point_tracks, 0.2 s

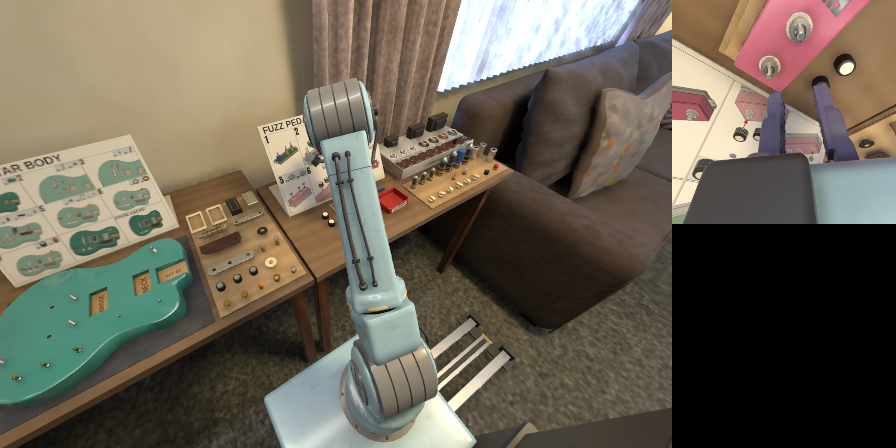R 23 -116 861, -1 69 72, -12 72 -69, 25. Camera 1446, 0 -68 -73
0: (343.1, 155.6, 0.774)
1: (342.7, 183.4, 0.877)
2: (341.3, 192.0, 0.846)

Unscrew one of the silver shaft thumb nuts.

0: (347.5, 152.9, 0.779)
1: (349.6, 181.4, 0.879)
2: (342.7, 188.6, 0.853)
